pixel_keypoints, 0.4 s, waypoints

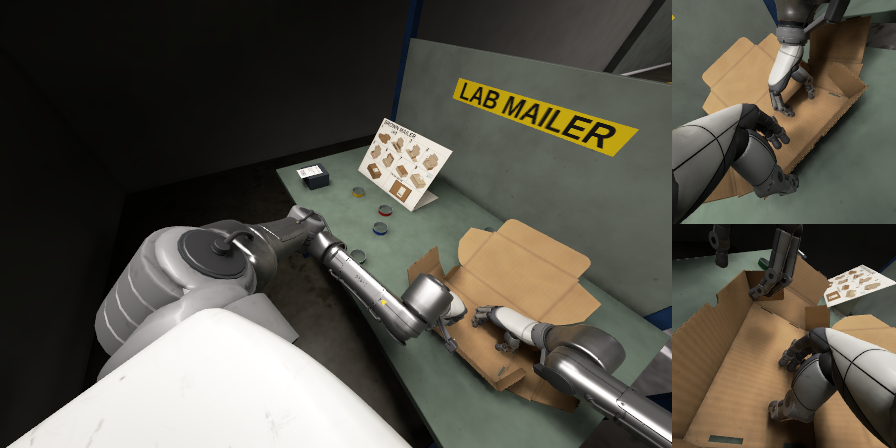R 445 324 655, 1 69 72, -38 -66 64, 56, tips 13 15 134, 25 87 135, 7 87 135, -11 87 131. L 282 274 616, -4 71 70, -92 25 -30, 49, tips 13 -18 134, 25 -83 136, 7 -84 135, -11 -84 131. Base. Camera 1565, 0 -70 -72

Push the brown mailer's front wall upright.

R672640502662685497639643505t500500500i499500500m500499500r500500500 L622612557594649548615634550t500500500m500500500r500500500 B500500500
